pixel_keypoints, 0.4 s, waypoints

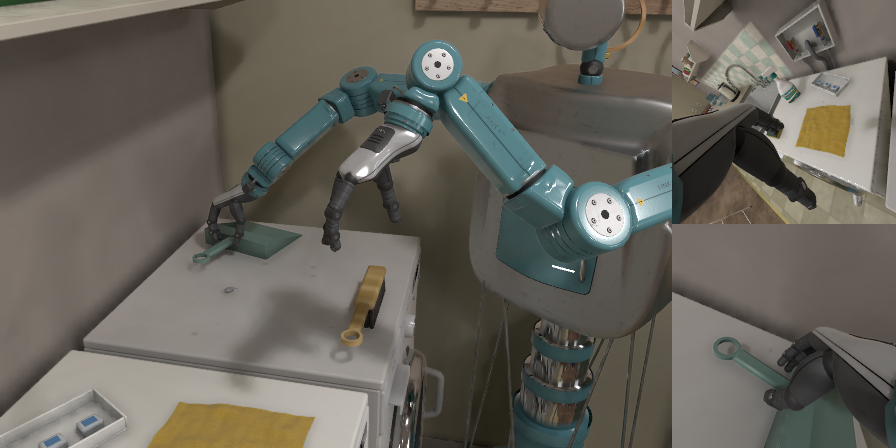R -258 32 1467, -10 97 23, -87 -19 45, 41, tips 15 18 124, 21 74 126, 4 74 125. L 38 3 843, 0 92 40, 76 -26 59, 96, tips 15 12 123, 21 -106 124, 4 -106 125. Camera 665, 0 -92 -40

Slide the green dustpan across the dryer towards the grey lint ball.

R393451504398528506382522502t500506500i500490500m500492500
